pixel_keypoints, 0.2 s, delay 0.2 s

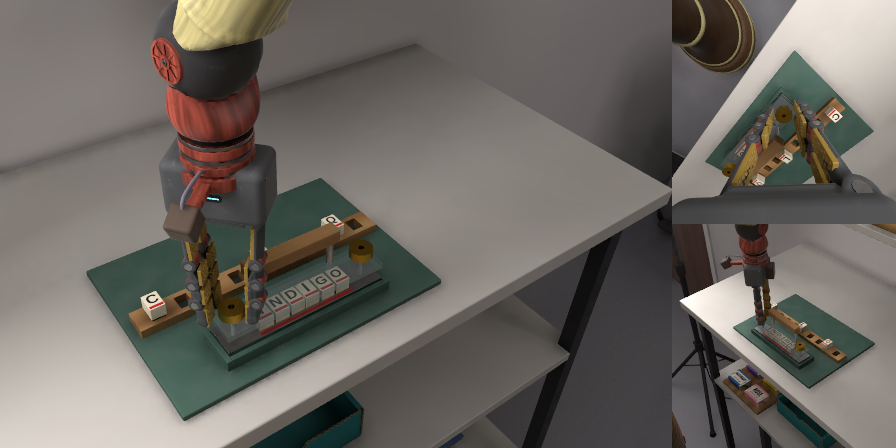R -106 77 721, -3 77 64, -98 -14 12, 33. Camera 597, 3 -77 -64

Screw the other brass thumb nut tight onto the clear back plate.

R387474501415604515374621487
